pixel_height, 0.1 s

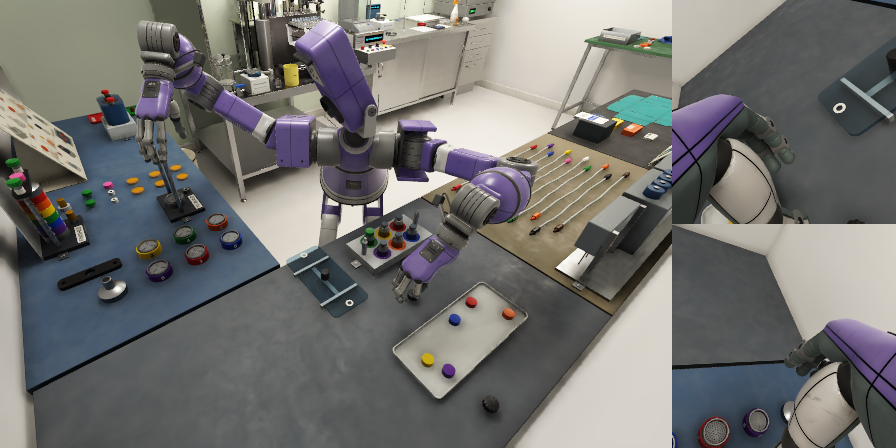R -371 365 710, 0 100 0, -7 0 -100, 96, tips 15 -12 123, 21 106 124, 4 106 125, -13 107 122. L 173 584 477, -1 100 0, 84 0 55, 44, tips 15 -17 124, 24 -76 126, 7 -77 125, -10 -40 66. Base. Camera 672, 1 64 77, 100 -1 0

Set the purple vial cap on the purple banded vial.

R171145307 L429312084499495500501t500500500i500500500m500500500r500500500 B500500500
